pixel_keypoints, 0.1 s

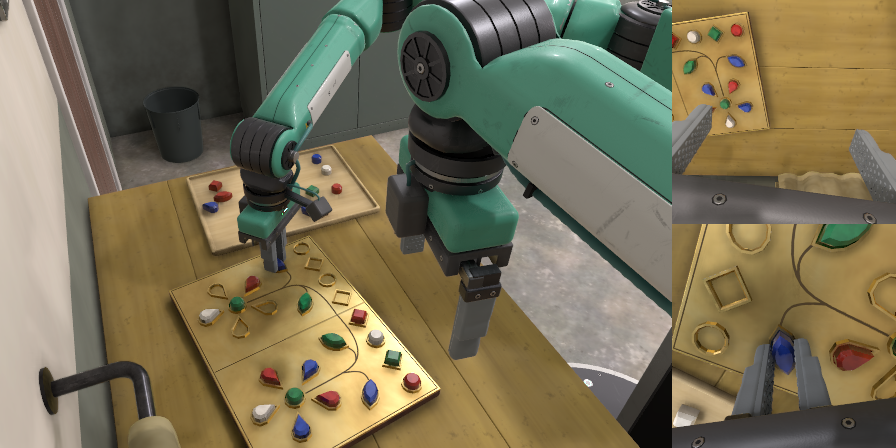R -97 55 899, 0 76 65, -40 59 -70, 17. L 84 53 476, 0 76 65, 23 63 -74, 110. Camera 1465, 0 -76 -65

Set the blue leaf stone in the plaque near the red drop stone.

R433464502446537507431568496 L617419500629684500574518500
